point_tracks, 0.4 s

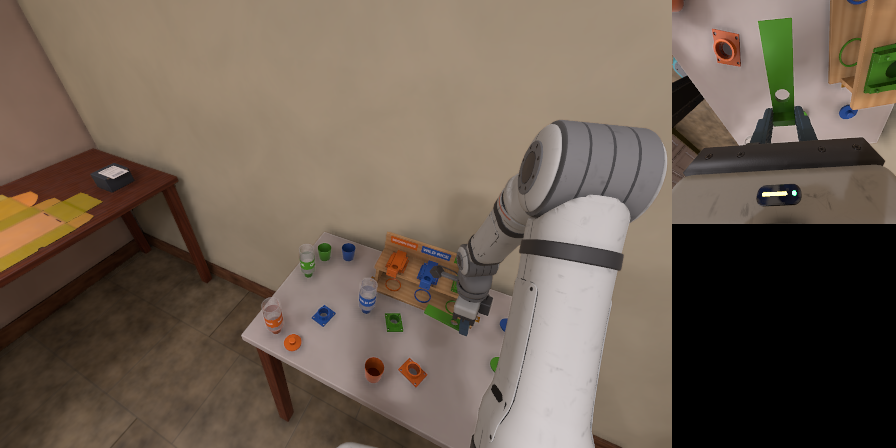R 333 258 780, 13 82 56, 56 -53 64, 30. Base. Camera 856, 0 -76 -65
0: (470.6, 291.6, 0.713)
1: (462.1, 331.2, 0.764)
2: (467.7, 316.8, 0.796)
base: (0.000, 0.000, 0.000)

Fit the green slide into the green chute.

0: (472.9, 279.0, 0.721)
1: (460.6, 318.1, 0.775)
2: (470.8, 309.1, 0.795)
